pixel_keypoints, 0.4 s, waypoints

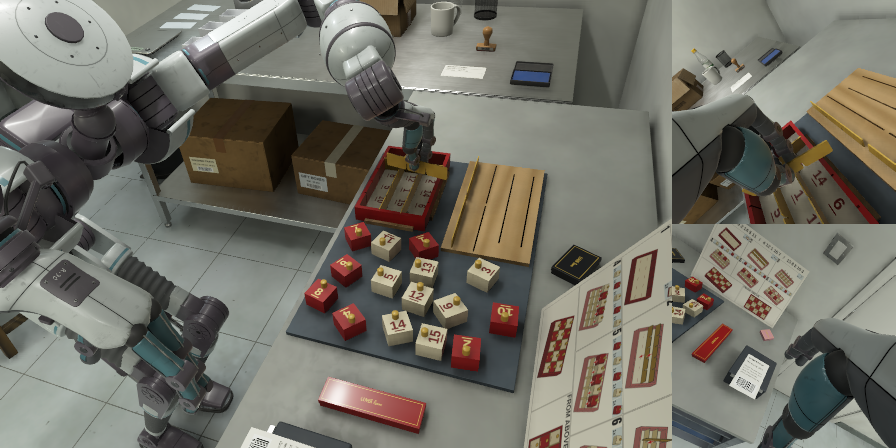R -212 157 590, 9 75 65, 93 18 -33, 119, tips 21 -14 152, 30 130 154, 6 130 155. L 174 -139 1174, 12 74 66, -53 61 -59, 0, tips 22 -49 153, 34 -67 154, 9 -67 154. Base. Camera 765, -9 -76 -65

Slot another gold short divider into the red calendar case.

R265604500t500500500 L570329516569404515572394520t501494498i499503499m500504498 B500500500
